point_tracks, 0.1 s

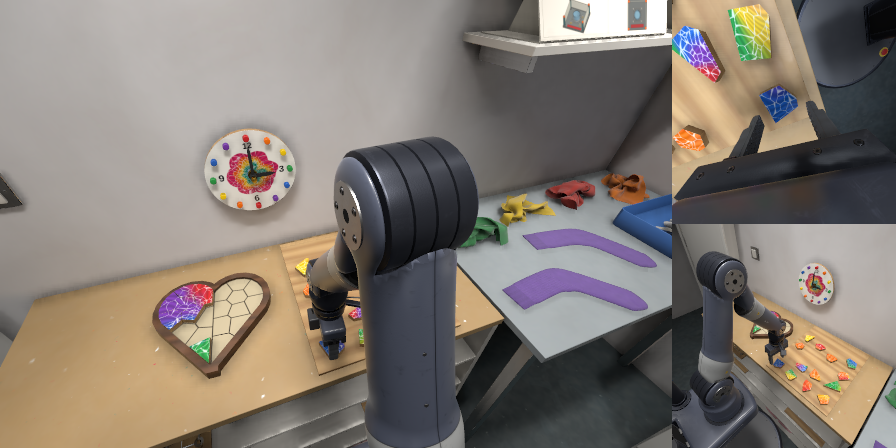R -14 269 702, 0 78 62, 22 61 -77, 63. Base. Camera 709, 0 -78 -63
0: (327.9, 307.5, 0.627)
1: (325.4, 323.6, 0.734)
2: (332.6, 356.0, 0.670)
base: (0.000, 0.000, 0.000)

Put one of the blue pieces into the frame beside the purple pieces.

0: (327.1, 308.4, 0.631)
1: (324.8, 324.2, 0.737)
2: (331.9, 356.5, 0.673)
